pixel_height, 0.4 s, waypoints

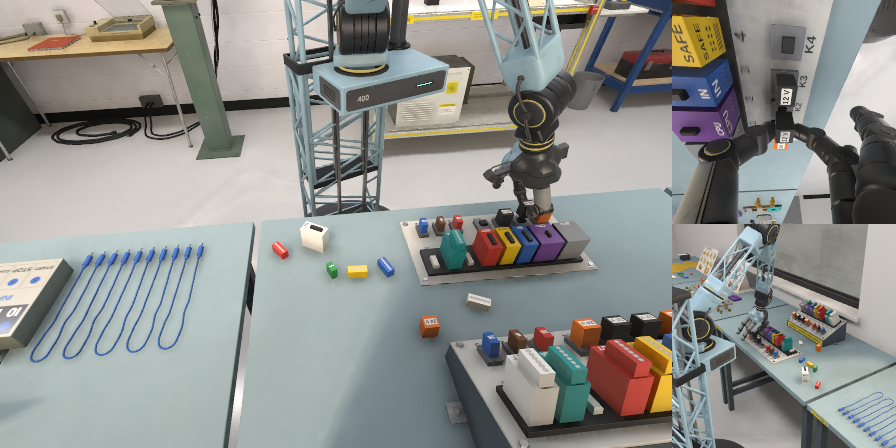R 436 515 611, 29 95 11, -12 -8 99, 17, tips 0 -21 175, 30 95 176, 0 19 178, -30 97 176. Camera 585, -2 68 73, 100 3 0

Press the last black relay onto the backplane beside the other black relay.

R526205064499502500485t500528487i500499500m500456475r500500500
